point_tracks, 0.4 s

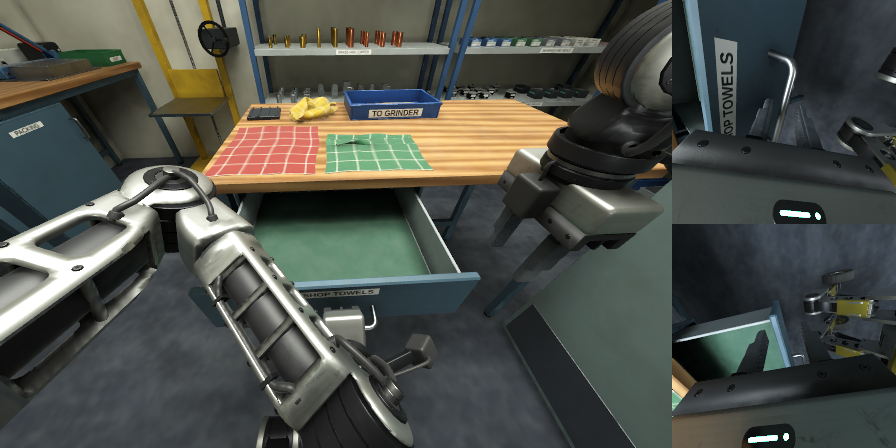R 228 40 292, 0 73 68, 6 68 -73, 46. L 7 174 365, -4 12 99, 5 99 -12, 30. Base. Head -3 43. Camera 1116, 0 -73 -68
0: (578.0, 171.8, 0.210)
1: (495.1, 235.4, 0.316)
2: (527.8, 275.4, 0.267)
10: (345.4, 368.1, 0.246)
11: (340.0, 346.0, 0.362)
12: (338.4, 314.1, 0.368)
base: (0.000, 0.000, 0.000)
head: (-0.050, 0.751)

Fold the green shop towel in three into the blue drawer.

0: (571.9, 164.1, 0.215)
1: (492.4, 229.4, 0.321)
2: (524.0, 267.5, 0.272)
10: (345.4, 347.5, 0.233)
11: (340.1, 347.0, 0.340)
12: (338.4, 311.9, 0.355)
head: (-0.047, 0.751)
